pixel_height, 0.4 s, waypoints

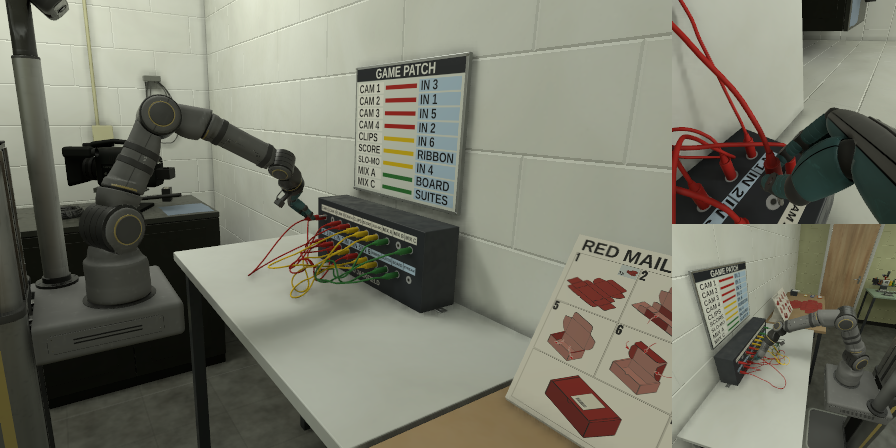R -71 296 1302, 66 73 19, -47 20 86, 3, tips 13 28 104, 13 50 106, 5 38 52. Base. Camera 459, 0 24 97, 100 -1 0

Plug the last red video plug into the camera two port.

R312220149500496501497t501511497i502489497m500500500 B500500500
